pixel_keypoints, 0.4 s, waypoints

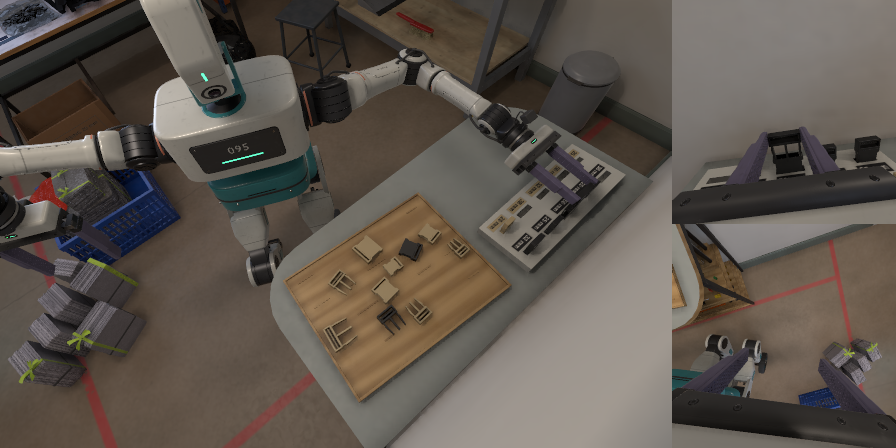R -520 74 718, 11 49 87, -97 25 -2, 128. L 567 -80 813, 65 71 -28, -76 60 -23, 57. Base. Camera 833, -11 -49 -87

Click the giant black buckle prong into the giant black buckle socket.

R196512500 L698405521729467523747443520 B500500500
